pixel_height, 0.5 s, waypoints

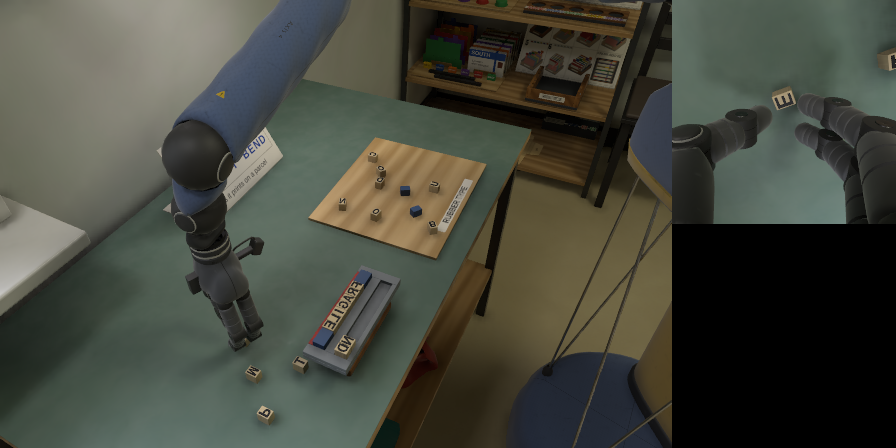R -207 745 585, 3 100 -2, 61 -3 -79, 22, tips 0 -23 177, 15 22 178, -15 22 178. Camera 797, -3 66 75, 100 4 0

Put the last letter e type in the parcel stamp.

R237333030500500500503t500498500i500501500m500502501
